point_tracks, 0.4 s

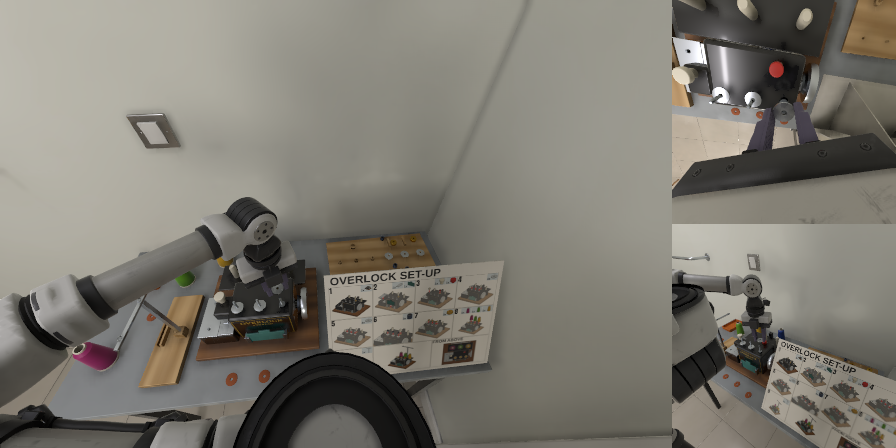R -140 149 555, 1 69 72, 89 -34 32, 28. Base. Camera 716, 0 -69 -72
0: (264.7, 256.2, 0.468)
1: (266.2, 290.3, 0.547)
2: (285.6, 281.7, 0.562)
base: (0.000, 0.000, 0.000)

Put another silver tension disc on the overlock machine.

0: (264.3, 258.7, 0.467)
1: (271.3, 290.0, 0.551)
2: (279.7, 286.3, 0.557)
